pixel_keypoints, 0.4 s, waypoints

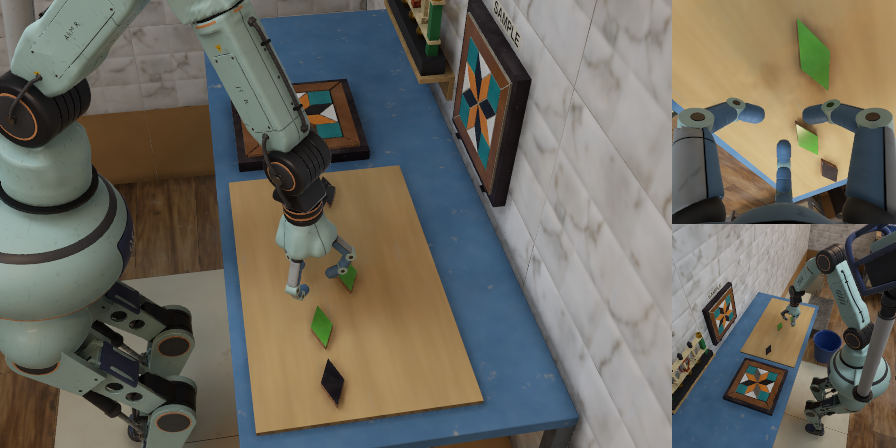R -39 90 1290, 6 71 70, 62 52 -58, 46, tips 0 -32 133, 26 15 132, -26 15 132. Base. Camera 1003, 1 -73 -69

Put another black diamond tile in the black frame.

R483622411476677420505719415t500500500i499500500m500500500 B500500500
